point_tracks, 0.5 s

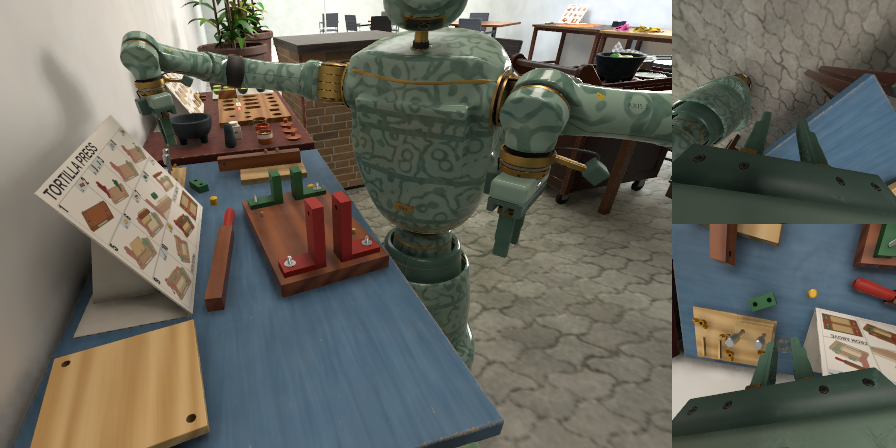R -429 -217 996, 9 83 55, 64 37 -67, 20. L 267 28 603, 3 86 51, -65 41 -64, 36. Base. Camera 483, -3 -86 -51
0: (152.7, 91.7, 0.930)
1: (166.1, 137.3, 1.009)
2: (171.5, 140.8, 0.983)
10: (522.2, 169.5, 0.542)
11: (498.9, 248.9, 0.586)
12: (511.9, 233.3, 0.621)
base: (0.000, 0.000, 0.000)

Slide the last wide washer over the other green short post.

0: (200.0, 96.7, 0.872)
1: (205.4, 145.8, 0.945)
2: (219.3, 146.5, 0.937)
10: (522.3, 169.7, 0.542)
11: (499.0, 249.1, 0.585)
12: (512.0, 233.5, 0.621)
